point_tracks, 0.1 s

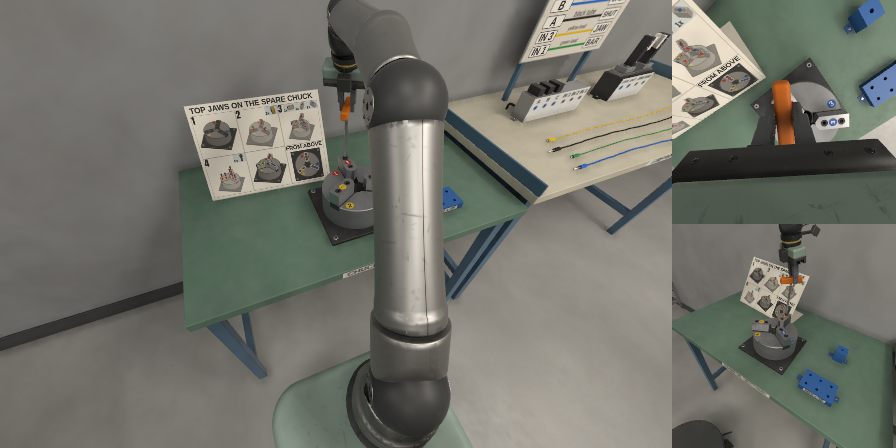R 31 -323 759, 5 44 89, 98 15 -13, 19. Camera 1486, 0 -64 -77
0: (345.6, 62.9, 0.652)
1: (339.5, 104.4, 0.761)
2: (353.4, 105.7, 0.756)

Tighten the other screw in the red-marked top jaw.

0: (345.6, 63.1, 0.651)
1: (342.8, 104.8, 0.760)
2: (350.0, 105.5, 0.757)
